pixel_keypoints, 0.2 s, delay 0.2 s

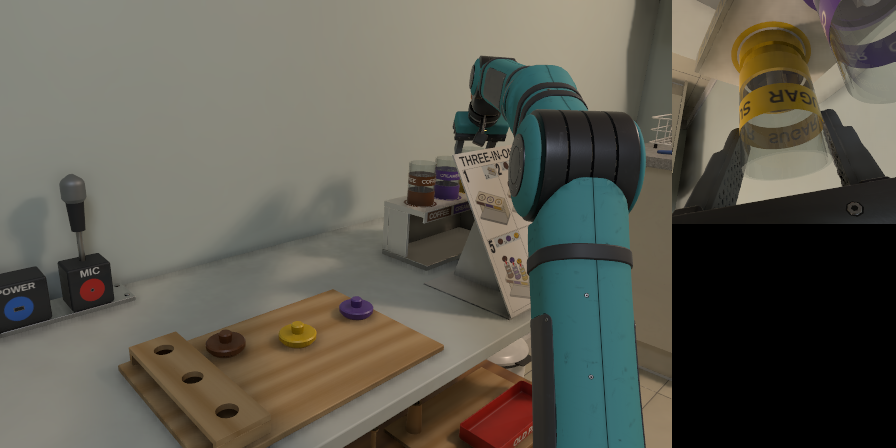R 320 -157 1236, 0 61 79, -100 -3 2, 57. Camera 1249, 2 -95 -31

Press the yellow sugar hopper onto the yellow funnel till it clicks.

R643358510646415509618414509
